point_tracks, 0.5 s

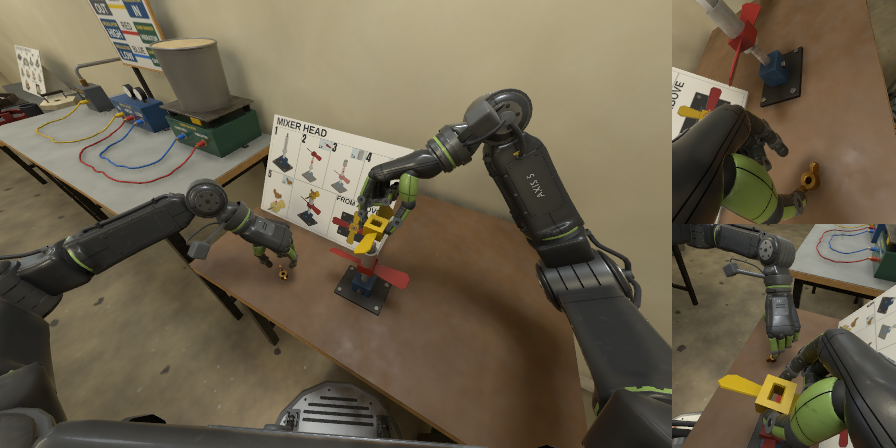R 72 -3 392, -25 91 32, -87 -36 33, 18, tips 16 24 124, 15 68 125, 7 45 62, -10 43 56, -22 42 51. L -136 97 547, 0 68 73, -100 -3 3, 24, tips 15 -20 124, 15 -74 125, 6 -44 74, -10 -40 66, -22 -39 60. Base. Camera 528, 0 -68 -73
0: (399.4, 152.0, 0.354)
1: (386.1, 225.4, 0.386)
2: (366.0, 217.8, 0.398)
3: (0.016, 0.024, 0.124)
4: (0.015, 0.068, 0.125)
5: (0.007, 0.045, 0.062)
6: (-0.010, 0.043, 0.056)
7: (-0.022, 0.042, 0.051)
10: (268.5, 230.7, 0.459)
11: (270.4, 262.5, 0.548)
12: (288.4, 263.1, 0.547)
13: (0.015, -0.020, 0.124)
14: (0.015, -0.074, 0.125)
15: (0.006, -0.044, 0.074)
16: (-0.010, -0.040, 0.066)
17: (-0.022, -0.039, 0.060)
base: (0.000, 0.000, 0.000)

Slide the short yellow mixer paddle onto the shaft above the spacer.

0: (394.5, 172.1, 0.381)
1: (378.3, 237.4, 0.417)
2: (367.1, 232.8, 0.424)
3: (0.017, 0.035, 0.121)
4: (0.016, 0.057, 0.123)
5: (0.007, 0.045, 0.063)
7: (-0.021, 0.042, 0.051)
10: (268.7, 230.7, 0.459)
11: (270.5, 262.5, 0.548)
12: (288.5, 263.1, 0.547)
15: (0.006, -0.044, 0.075)
16: (-0.010, -0.040, 0.067)
17: (-0.021, -0.039, 0.060)
base: (0.000, 0.000, 0.001)
